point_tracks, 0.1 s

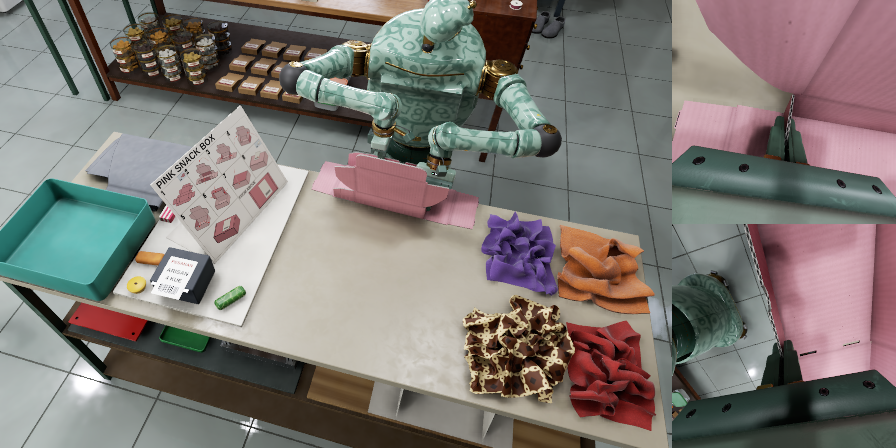R 144 -197 1528, 1 67 74, -32 71 -63, 2. L 271 -54 1430, -18 91 37, -94 -27 22, 2. Base. Camera 1927, 0 -62 -78
0: (382.6, 130.8, 1.439)
1: (381.2, 159.1, 1.535)
2: (379.4, 163.6, 1.521)
10: (436.0, 166.6, 1.385)
11: (422.1, 204.0, 1.432)
12: (429.4, 206.0, 1.427)
base: (0.000, 0.000, 0.000)

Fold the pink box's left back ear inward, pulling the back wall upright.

0: (382.6, 130.9, 1.438)
1: (381.1, 159.4, 1.534)
2: (379.4, 163.4, 1.522)
10: (434.2, 165.7, 1.419)
11: (422.3, 204.4, 1.445)
12: (428.9, 205.8, 1.440)
